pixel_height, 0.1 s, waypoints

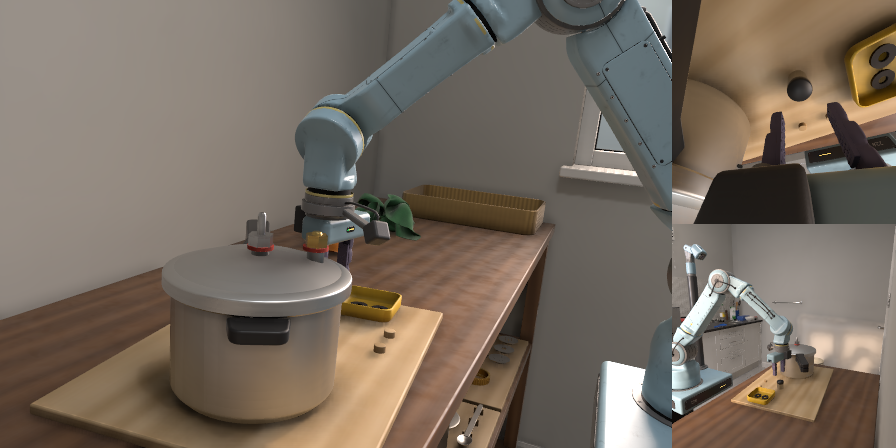R 0 242 773, -1 100 0, 58 1 82, 44. Camera 335, 2 21 98, 100 -8 0

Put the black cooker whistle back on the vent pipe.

R319291073500468500500
